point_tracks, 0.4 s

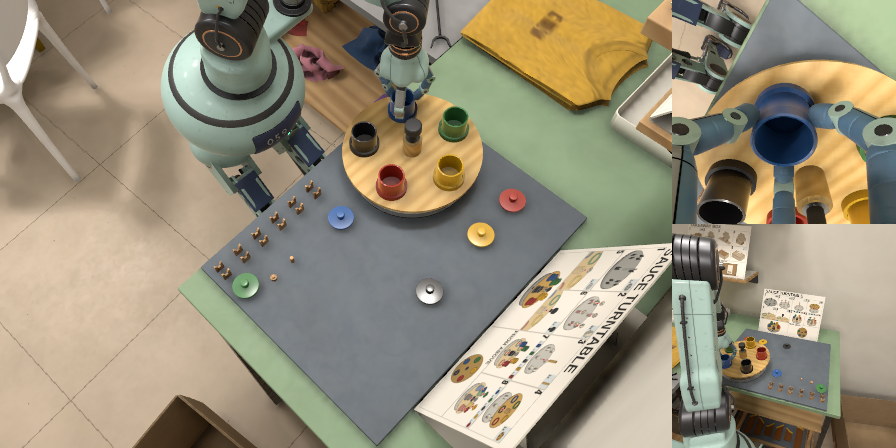R 134 -253 1303, 6 44 89, 76 56 -33, 44, tips 0 -30 147, 26 15 146, -27 15 146. Base. Camera 1171, -7 -44 -89
0: (403.6, 57.7, 1.196)
1: (389.1, 89.9, 1.314)
2: (414.5, 105.7, 1.292)
3: (0.000, -0.030, 0.147)
4: (0.026, 0.015, 0.146)
5: (-0.027, 0.015, 0.146)
base: (0.000, 0.000, 0.000)

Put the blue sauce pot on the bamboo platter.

0: (403.5, 57.7, 1.196)
1: (386.5, 88.3, 1.316)
2: (417.3, 107.5, 1.290)
3: (0.000, -0.039, 0.147)
4: (0.032, 0.019, 0.147)
5: (-0.034, 0.019, 0.146)
